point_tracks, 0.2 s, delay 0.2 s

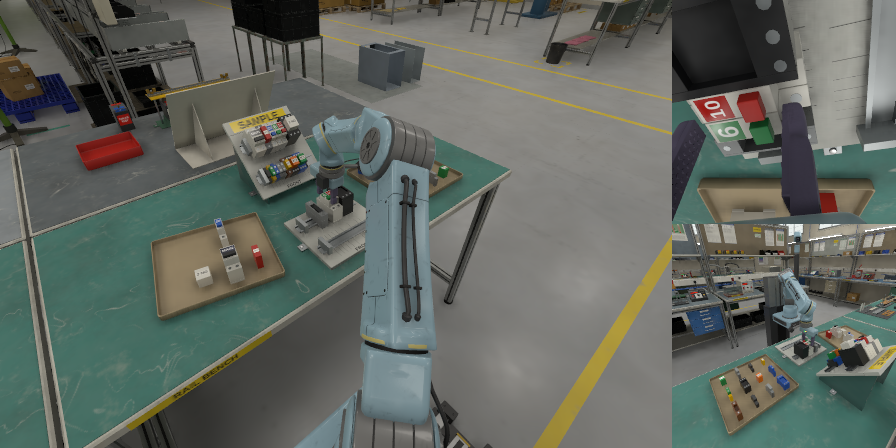R -10 -72 937, 1 75 66, 63 51 -58, 54. Base. Camera 653, 0 -75 -66
0: (330.8, 161.6, 0.857)
1: (323.5, 192.1, 0.959)
2: (339.6, 204.1, 0.915)
base: (0.000, 0.000, 0.000)

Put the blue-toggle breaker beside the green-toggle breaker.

0: (311.9, 151.0, 0.818)
1: (306.6, 184.1, 0.919)
2: (322.0, 196.4, 0.874)
